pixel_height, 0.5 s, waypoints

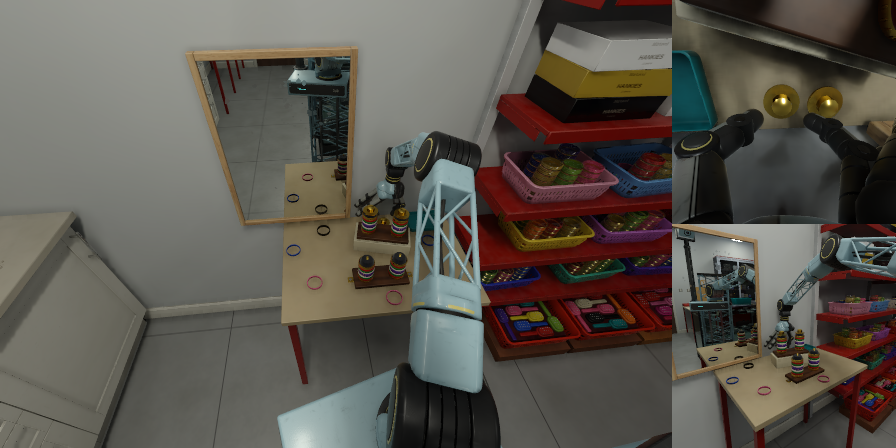R 220 889 964, -5 100 -1, -100 -5 -4, 48, tips 0 -37 176, 30 125 156, 0 34 178, -30 124 157. Base. Camera 955, 0 71 71, 100 0 0

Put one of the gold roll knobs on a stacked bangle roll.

R383217029500500500501t500500500i500499500m500500500r500501500 B500500500
